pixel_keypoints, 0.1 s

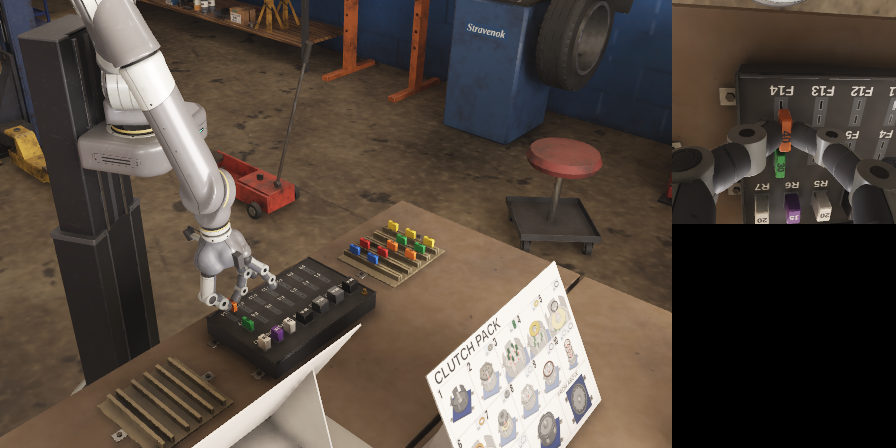R -225 160 1452, 6 80 59, 66 -48 58, 2, tips 0 -13 175, 30 94 176, 0 13 177, -30 95 177. Base. Camera 983, 2 -86 -52

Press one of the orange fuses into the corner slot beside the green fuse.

R386547503391616503397611501t500524486i500500500m500461476r500500500
